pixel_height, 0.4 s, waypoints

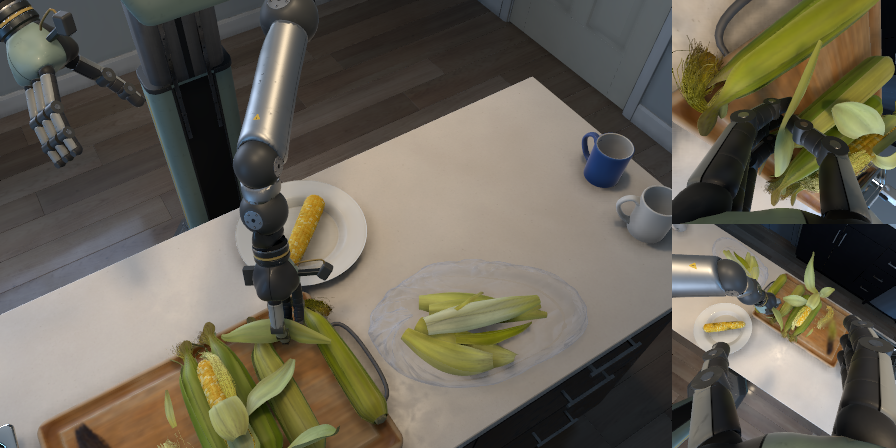R -329 602 632, 56 72 -40, -39 -20 -90, 126, tips 0 -75 145, 23 74 147, 0 74 147, -23 74 147. L -98 986 511, 10 89 -45, -11 -44 -89, 0, tips 0 9 146, 23 4 145, 0 -7 148, -23 3 145. Camera 1063, -1 80 60, 100 1 0

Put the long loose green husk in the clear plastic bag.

R100121461500500500500 L285330077t500485492i500503498m500512495r500502499
